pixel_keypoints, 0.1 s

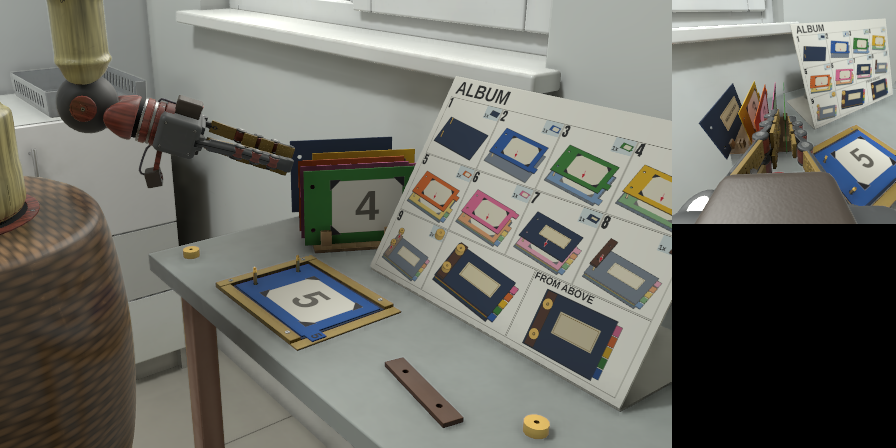R -84 -94 1082, 93 26 26, 15 37 -92, 13. Base. Camera 452, 0 -93 -37

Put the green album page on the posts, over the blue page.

R369398510446427509448437510 B500500500
